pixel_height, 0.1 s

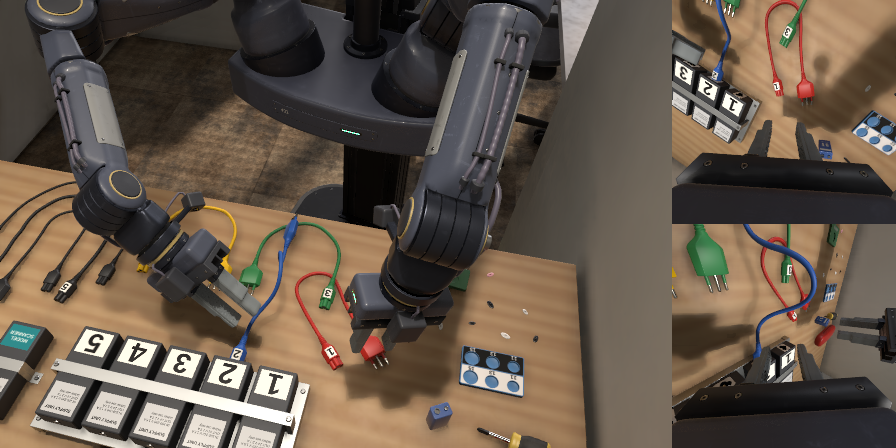R -130 647 364, 68 65 -33, 68 -73 -4, 37. L 48 621 307, -25 97 -5, 95 25 19, 34. Camera 739, 0 78 63, 100 0 0

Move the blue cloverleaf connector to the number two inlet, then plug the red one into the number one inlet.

R252304105505487503500 L359342105507486491497
